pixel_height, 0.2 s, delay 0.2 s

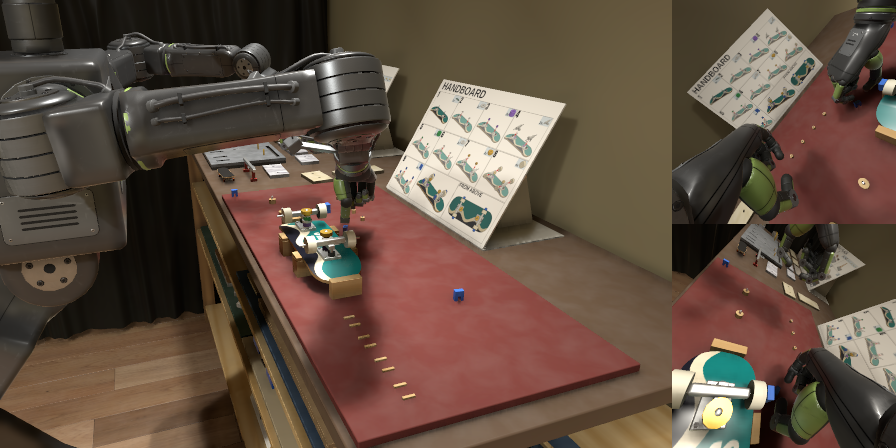R 16 380 1004, 0 100 0, 7 0 100, 12, tips 17 28 106, 18 66 107, 6 43 75, -10 40 67, -22 39 59. L -75 294 1200, 0 100 -1, -100 0 0, 12, tips 17 -28 106, 17 -66 108, 7 -43 74, -10 -41 66, -22 -39 59. Base. Camera 425, 0 36 93, 100 1 0

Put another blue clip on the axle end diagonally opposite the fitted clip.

R345225029500518500499t500500500m500501500r499500500l500500500 L302152131500500500499t500500500i501500500m500499499r500500500l500500499 B500500500
